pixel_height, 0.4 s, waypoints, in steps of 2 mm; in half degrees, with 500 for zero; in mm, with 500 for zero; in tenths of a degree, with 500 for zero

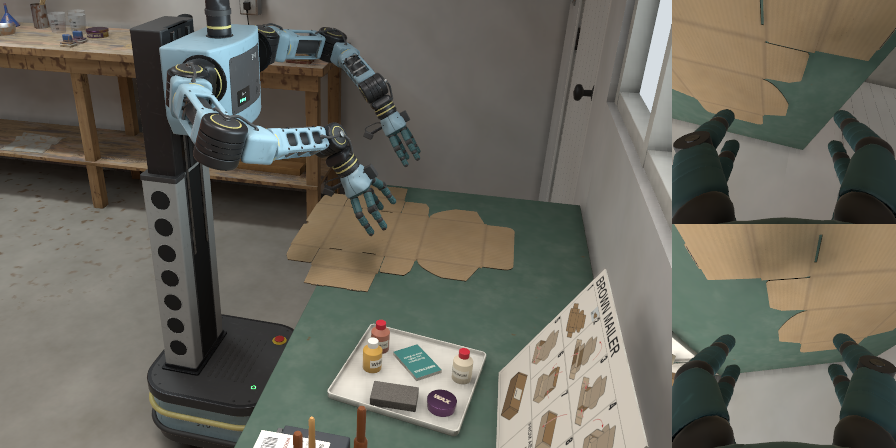R 113 706 1423, 57 82 -6, 25 -10 96, 99, tips 18 -57 132, 19 58 132, -19 58 132, -19 -58 132. L 223 702 1799, 51 83 -24, 13 20 97, 101, tips 19 58 132, 19 -58 132, -19 -58 132, -19 58 132. Base. Camera 1619, 0 46 89, 100 -1 0

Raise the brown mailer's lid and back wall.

R360212440497500504481t500507500i500492500m500492500r500508500 L415157452446429537496t500497500i500501499m500501499r500499499
